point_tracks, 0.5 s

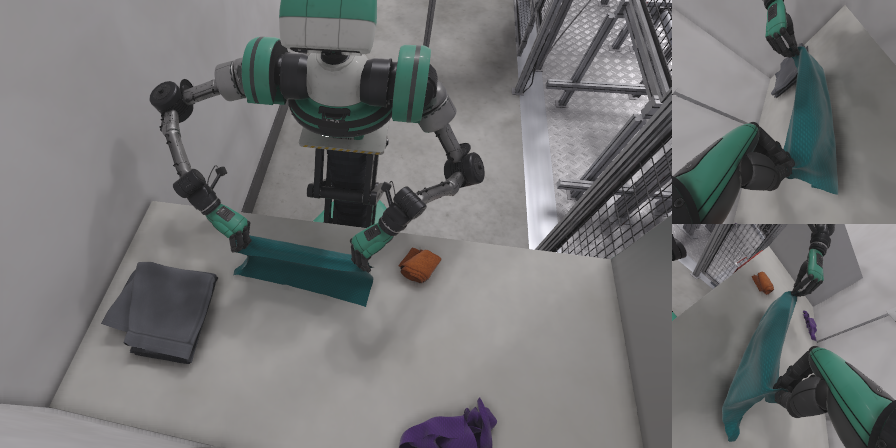R -271 52 1082, 3 70 71, 91 27 -31, 0, tips 14 40 124, 21 50 126, 4 50 125, -13 47 122, -28 49 109. L 77 98 1024, 3 69 72, 96 -22 17, 0, tips 14 -45 123, 22 -51 126, 2 -50 127, -13 -47 122, -28 -49 110. Base. Camera 1950, -8 -49 -87
0: (231.9, 210.6, 0.997)
1: (238.2, 239.9, 1.085)
2: (244.0, 241.9, 1.079)
3: (0.014, 0.040, 0.124)
4: (0.021, 0.050, 0.126)
5: (0.004, 0.050, 0.125)
6: (-0.013, 0.047, 0.122)
7: (-0.028, 0.049, 0.109)
10: (364.3, 228.8, 0.938)
11: (366.7, 258.0, 1.026)
12: (359.7, 259.7, 1.022)
13: (0.014, -0.045, 0.123)
14: (0.022, -0.051, 0.126)
15: (0.002, -0.050, 0.127)
16: (-0.013, -0.047, 0.122)
17: (-0.028, -0.049, 0.110)
base: (0.000, 0.000, 0.000)

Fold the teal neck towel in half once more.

0: (234.6, 208.4, 1.011)
1: (240.6, 237.6, 1.099)
2: (246.3, 239.6, 1.093)
3: (0.020, 0.077, 0.103)
4: (0.018, 0.026, 0.113)
5: (0.004, 0.040, 0.119)
6: (-0.013, 0.048, 0.122)
10: (365.0, 225.9, 0.952)
11: (367.2, 255.2, 1.039)
12: (360.3, 256.9, 1.036)
13: (0.020, -0.079, 0.102)
14: (0.018, -0.028, 0.114)
15: (0.005, -0.036, 0.119)
